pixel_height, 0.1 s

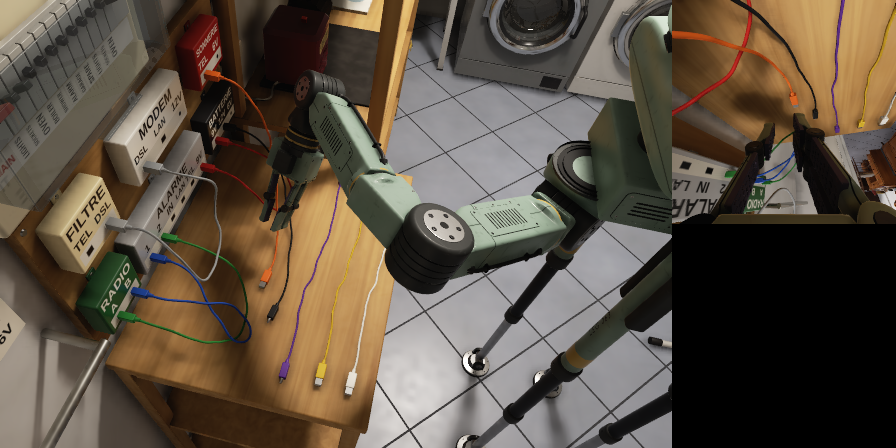R -76 748 586, -32 82 -48, 84 0 -55, 23. Base. Camera 873, 5 79 61, 100 -6 0

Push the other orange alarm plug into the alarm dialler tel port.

R269241086500476500500 B500500500
